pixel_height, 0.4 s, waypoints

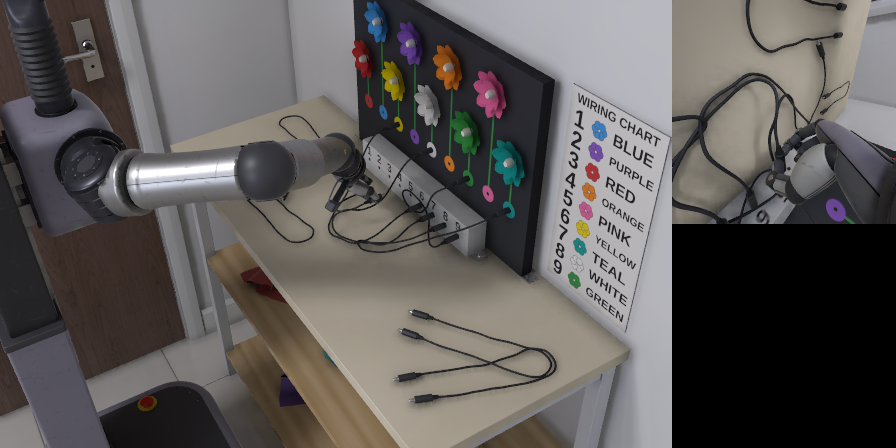R 25 958 1297, 69 73 6, -45 37 81, 3, tips 15 27 90, 16 48 92, 6 38 52, -8 36 46. Base. Camera 1013, -3 62 79, 100 6 0

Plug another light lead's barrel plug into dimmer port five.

R396202029499499499497t501510496i502490495m500500500r500500500 B500500500
